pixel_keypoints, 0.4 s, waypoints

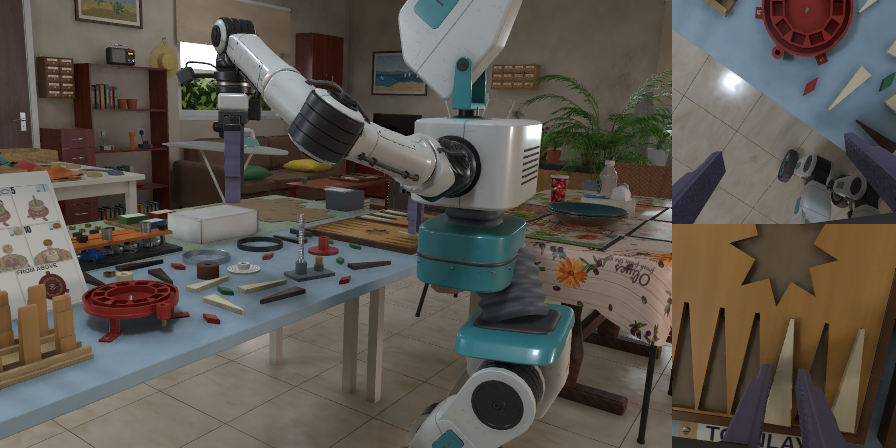R 248 16 1893, -2 98 19, 61 -14 78, 26. L -178 -61 1067, -3 98 20, -11 -20 97, 128. Base. Camera 427, 3 -98 -20

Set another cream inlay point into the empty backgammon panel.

R579449500576507504579505496 L399345500
